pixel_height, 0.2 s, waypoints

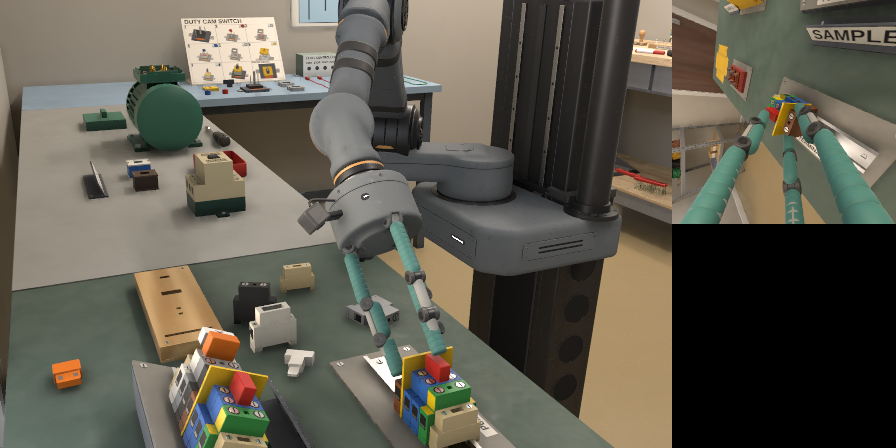R 94 364 608, 29 65 -71, -93 37 -4, 47. Base. Camera 437, 0 35 94, 100 -1 0

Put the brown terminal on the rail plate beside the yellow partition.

R422363057503500501487 B500500500
